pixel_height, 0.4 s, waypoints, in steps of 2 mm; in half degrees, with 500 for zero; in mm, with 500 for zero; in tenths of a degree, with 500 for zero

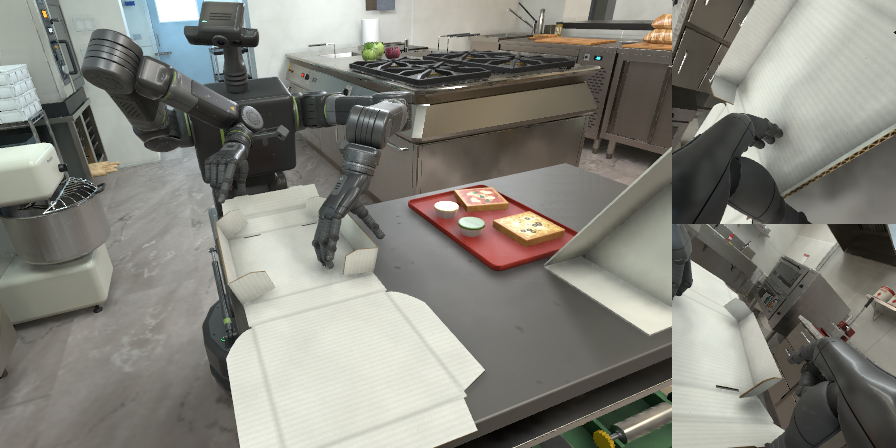R -248 359 839, -7 87 -48, -10 -49 -87, 76, tips 14 -16 121, 15 105 124, 6 44 74, -10 40 66, -22 39 60. L 8 401 685, 30 94 -18, 89 -20 41, 96, tips 15 12 123, 20 -106 124, 4 -106 125, -12 -107 121, -28 -104 102. Base. Camera 1279, -3 46 89, 100 6 0

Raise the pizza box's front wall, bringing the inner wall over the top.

R226197469523518494493t508508502i500500500m500500500r500500500l500500500 L352250434502501496500t500500500i506496499m500500500r500500500l500500500 B500500500
